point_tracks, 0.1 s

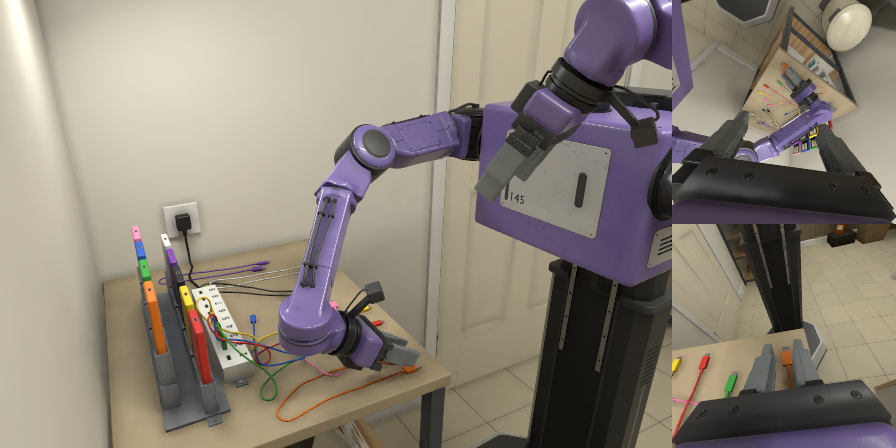R 117 218 837, 78 33 53, 43 32 -84, 27. L 219 -60 630, -36 69 63, -65 30 -70, 94. Base. Camera 1343, -3 -93 -37
0: (349.4, 335.5, 0.774)
1: (395.8, 343.2, 0.857)
2: (410.9, 358.2, 0.817)
10: (566.7, 97.2, 0.554)
11: (486.2, 187.5, 0.590)
12: (522.1, 166.5, 0.670)
base: (0.000, 0.000, 0.000)

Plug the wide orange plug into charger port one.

0: (352.3, 345.2, 0.782)
1: (397.6, 352.0, 0.866)
2: (412.6, 367.5, 0.826)
10: (567.0, 97.1, 0.555)
11: (486.4, 187.4, 0.590)
12: (522.2, 166.4, 0.670)
